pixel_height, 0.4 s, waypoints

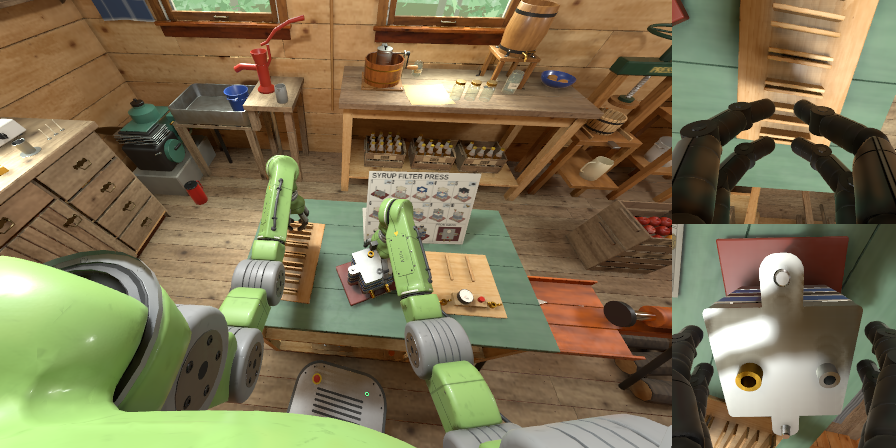R 151 716 374, -2 100 -1, 35 0 -94, 126, tips 18 -74 147, 18 74 146, -18 74 146, -18 -74 147. L -148 675 500, 0 100 0, -100 0 1, 14, tips 18 15 146, 18 -15 146, -18 -15 147, -18 15 147. Base. Camera 845, 0 80 60, 100 0 0

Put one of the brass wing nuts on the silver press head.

R380254164t500500500i500500500m500500500r500500500 L295223170500500500499t500499500i500499501m500500500r500500499 B500500500
